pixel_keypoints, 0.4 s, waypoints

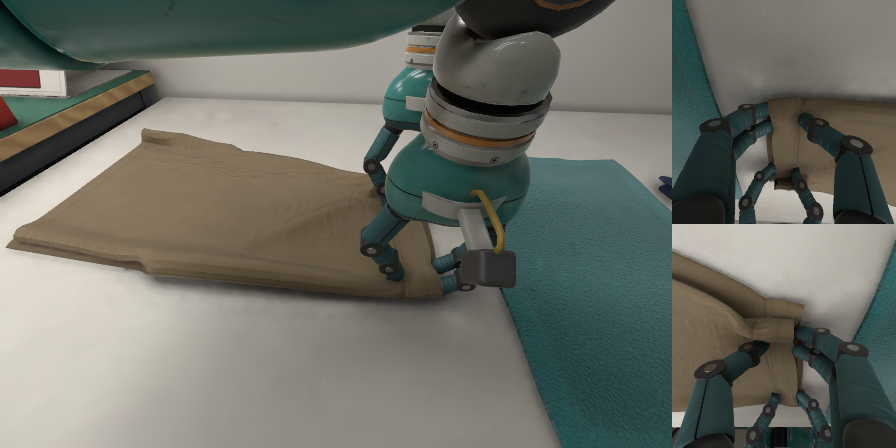R 92 -32 381, -4 85 53, 99 8 -7, 26, tips 0 -25 146, 12 20 147, -12 17 147. L 82 44 288, 2 65 76, -100 -5 7, 27, tips 0 24 146, 12 -19 147, -12 -20 146. Base. Head 6 40. Camera 1040, 0 -76 -64

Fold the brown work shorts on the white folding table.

R590314507561463503584466506t500500500i500492500m500491500 L619427508564569504606572505t500499499i500507500m500506501 B500500500
